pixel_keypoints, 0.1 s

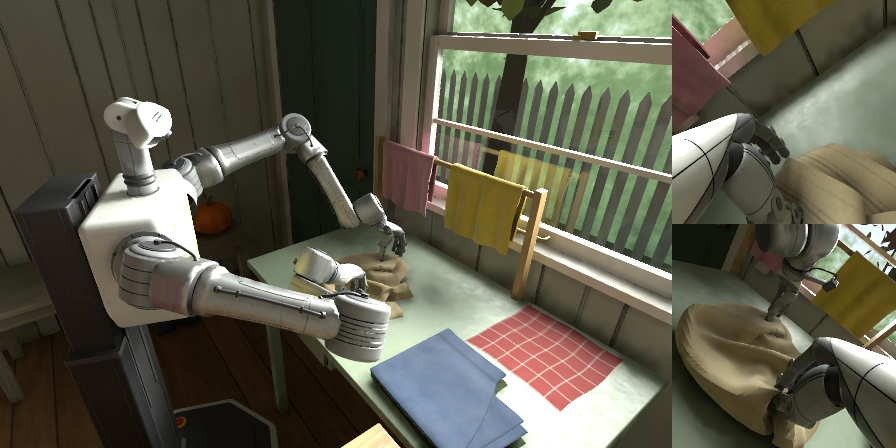R 44 213 1198, 15 82 56, 75 -46 47, 0, tips 19 51 131, 26 63 136, 5 61 135, -11 56 132. L 194 110 1422, -2 90 44, -79 25 -56, 60, tips 12 -13 134, 25 -89 135, 7 -89 135, -12 -89 131. Base. Camera 1598, -2 -89 -46

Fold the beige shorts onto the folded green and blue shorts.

R508559500t503529483i495475489m500488494 L557504504545556502563544506t500500500i500500500m500500500r500500500 B500500500
